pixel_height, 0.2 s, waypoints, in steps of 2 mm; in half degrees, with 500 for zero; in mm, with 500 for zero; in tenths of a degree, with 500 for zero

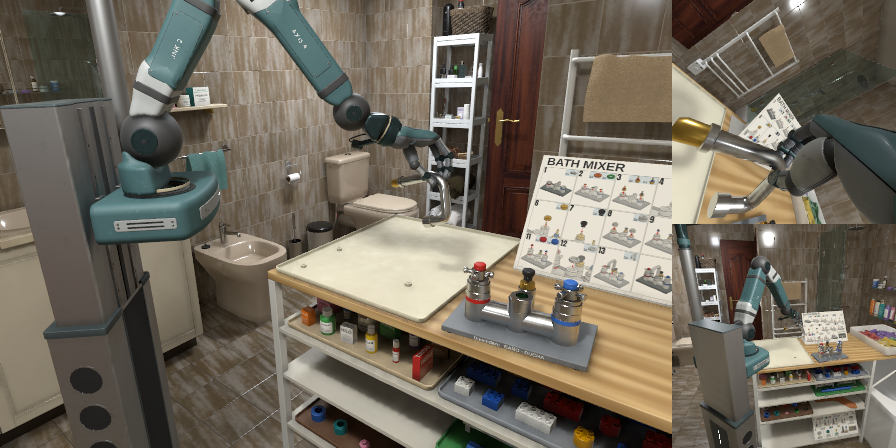R 213 219 964, 44 88 -15, 86 -36 36, 14, tips 14 32 124, 24 60 125, 6 61 125. Base. Camera 1359, -1 31 95, 100 4 0

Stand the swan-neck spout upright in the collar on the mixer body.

R425180562510501513487t501516495i498491497m500495498 B500500500
